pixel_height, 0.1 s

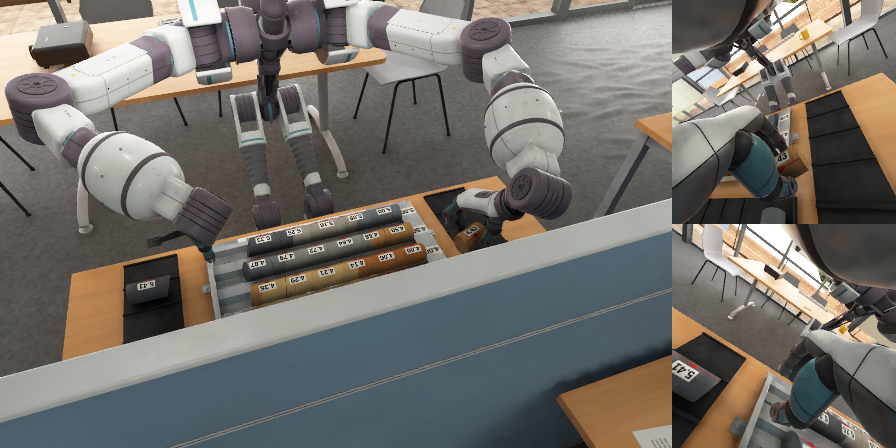R -305 775 713, -2 99 10, -31 -10 95, 49, tips 22 23 153, 30 92 154, 6 93 155. L 302 768 728, -1 100 1, 63 2 -78, 41, tips 21 -26 153, 29 -87 155, 5 -87 154. Base. Camera 873, -1 71 71, 100 1 0

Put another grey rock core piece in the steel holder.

R181253097499501501499t500500500i500500500m500500500 L443237109500462502485t502469492i500521494m501512496 B500500500
